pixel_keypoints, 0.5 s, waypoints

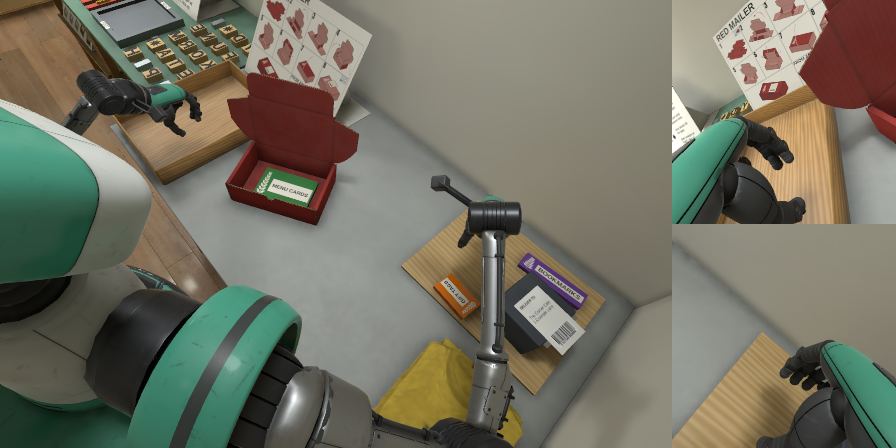R 290 14 725, -3 50 87, 69 -62 38, 66, tips 15 6 125, 21 87 125, 4 87 125, -13 88 122, -28 90 109. L -363 -246 840, 4 38 92, -46 83 -33, 37, tips 15 -21 125, 23 -73 126, 7 -73 125, -10 -40 67, -21 -39 60. Base. Camera 734, 4 -52 -85

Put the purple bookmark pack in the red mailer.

R773510478719570484744532480t500499500i500500500m500500500r500500500l500501500 L328294500344364498360334501t500500500i500500500m500500500r500500500l500500499 B500500500
